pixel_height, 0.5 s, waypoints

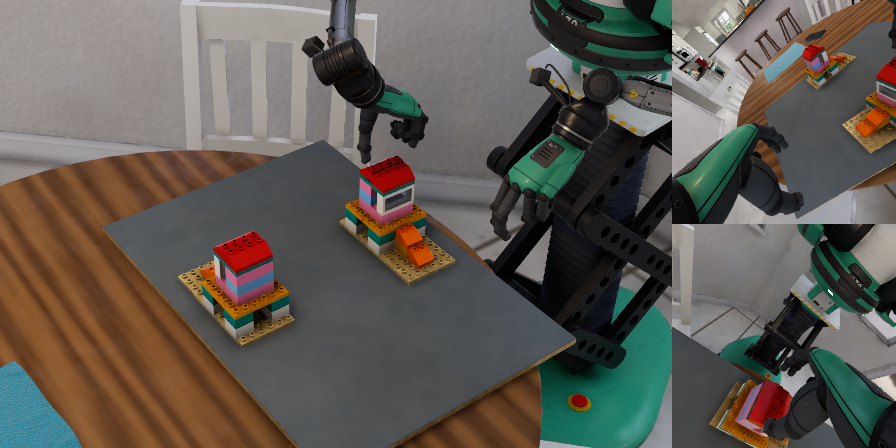R 92 985 1455, 1 100 0, 82 -1 57, 72, tips 14 3 124, 24 90 125, 6 90 125, -10 41 61, -22 40 56. L 281 974 1251, 0 100 0, 82 -1 58, 66, tips 15 -6 124, 23 -87 125, 7 -87 125, -10 -40 66, -21 -39 59. Base. Camera 1162, 1 62 79, 100 -1 0

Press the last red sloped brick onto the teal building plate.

R403146160501499501501t500500500i500500500m500500500r500500504l500500503 L523218188500500500501t500500500i500500500m500500500r500500500l500500500 B500500500
